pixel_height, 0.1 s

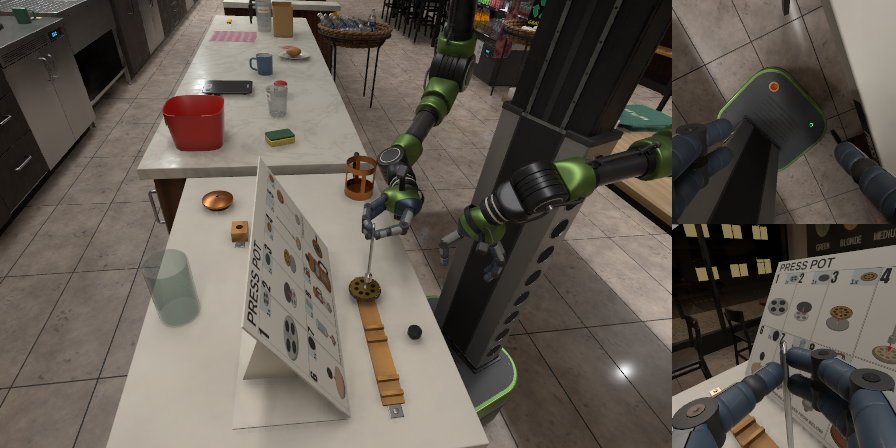R 102 463 571, -55 9 -83, -84 0 55, 1, tips 0 -8 145, 12 10 146, -12 9 147. L 319 570 594, 1 100 -1, -93 1 36, 76, tips 0 47 145, 12 -46 147, -12 -46 146. Base. Camera 642, 3 62 79, 100 -5 0

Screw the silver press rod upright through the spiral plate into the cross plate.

R374232174501500501499t500508497i500491497m500492497 L466265071500500500501t500500500i500500500m500500501 B500500500
